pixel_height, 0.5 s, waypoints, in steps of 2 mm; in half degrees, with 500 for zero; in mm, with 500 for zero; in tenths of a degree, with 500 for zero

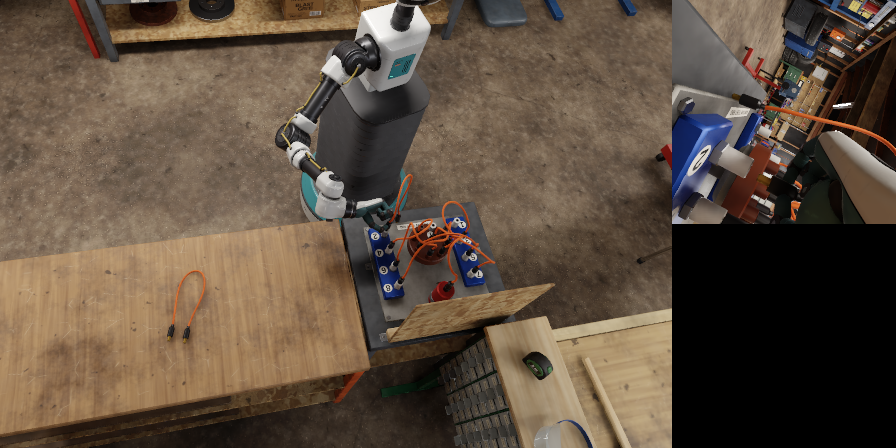R 320 1419 716, 76 23 -61, 63 0 78, 2, tips 17 35 106, 18 60 107, 6 45 63, -10 43 56, -22 42 51. Base. Camera 2387, 9 89 45, 100 -10 0

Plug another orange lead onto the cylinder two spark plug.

R390226484500500500498t504525485i509468470m500500500r500500500l500500500 B500500500
